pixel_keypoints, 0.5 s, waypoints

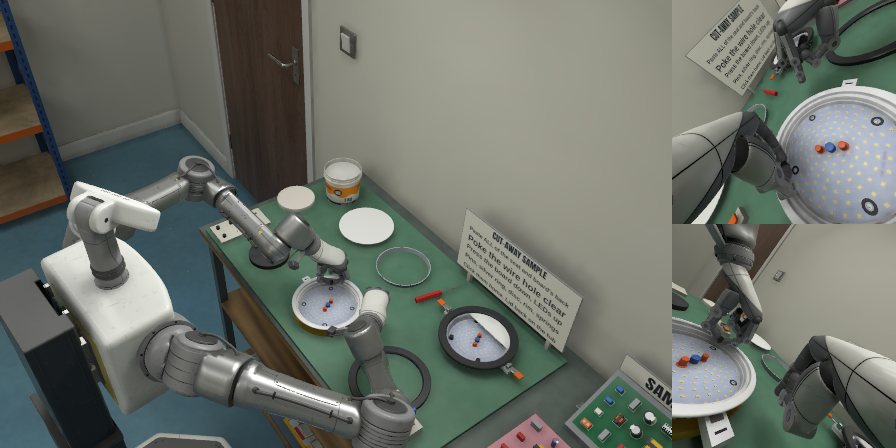R 103 227 1749, 14 30 94, 23 -94 26, 0, tips 22 47 87, 19 51 134, 7 47 81, -11 44 71. L -13 166 1855, -4 66 75, -100 -4 -2, 0, tips 18 -40 122, 19 -63 123, 7 -49 68, -11 -46 60. Base. Camera 1402, 0 -75 -66

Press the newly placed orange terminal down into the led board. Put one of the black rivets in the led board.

R533611500t500500500i500501500m500500500r500500500 L496548501490587501500587501t499497499i501503499m500501503r500501503 B500500500
